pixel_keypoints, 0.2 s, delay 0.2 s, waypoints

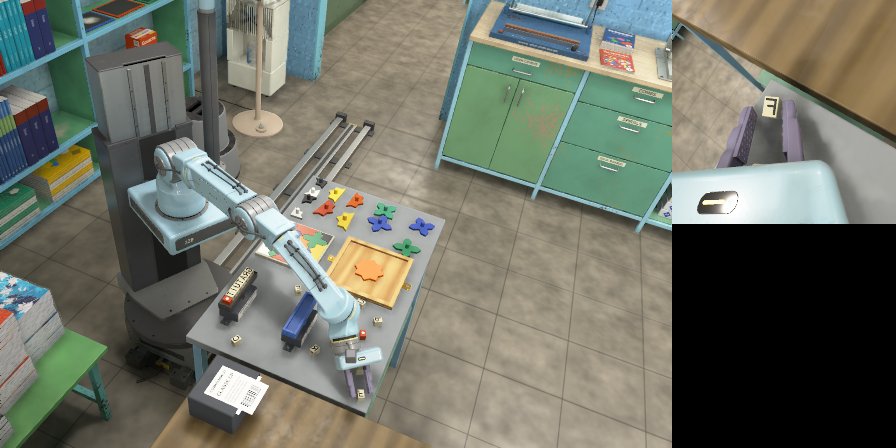R 42 384 1286, 19 97 -17, -94 13 -31, 32. Base. Camera 1140, 11 -75 -65

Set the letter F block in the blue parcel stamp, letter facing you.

R508670500523746497512749503 B500500500
